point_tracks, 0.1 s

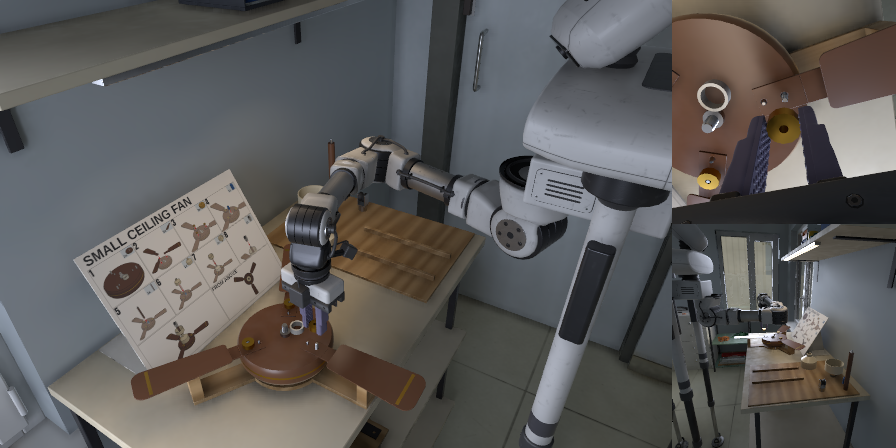R -40 188 961, 2 83 55, 78 33 -53, 24. Base. Camera 1624, -2 -84 -55
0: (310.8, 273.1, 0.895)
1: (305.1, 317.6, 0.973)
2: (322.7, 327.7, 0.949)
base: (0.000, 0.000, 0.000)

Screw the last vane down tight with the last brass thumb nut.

0: (311.1, 274.3, 0.896)
1: (309.9, 321.4, 0.968)
2: (318.1, 325.9, 0.957)
